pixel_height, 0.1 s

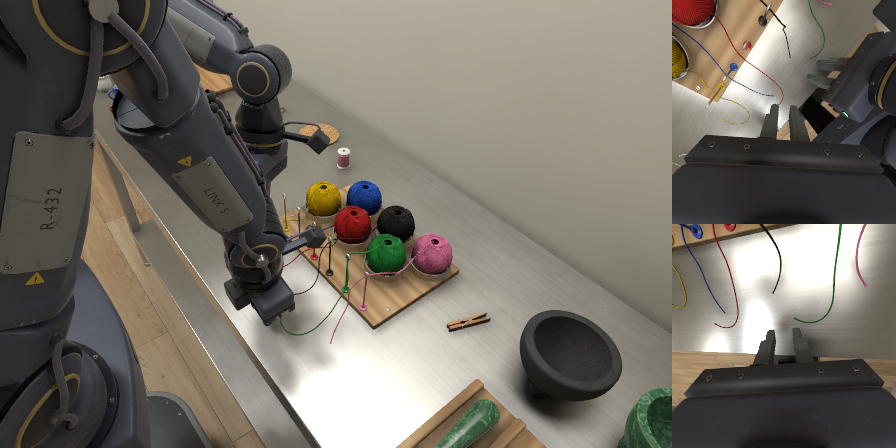R -96 584 429, -4 98 22, 60 20 -78, 24. L -109 489 531, -8 97 -23, -28 -24 -93, 15. Camera 609, 2 68 73, 100 -3 0

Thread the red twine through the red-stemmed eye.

R254307046501499507500 L246227109512526494500
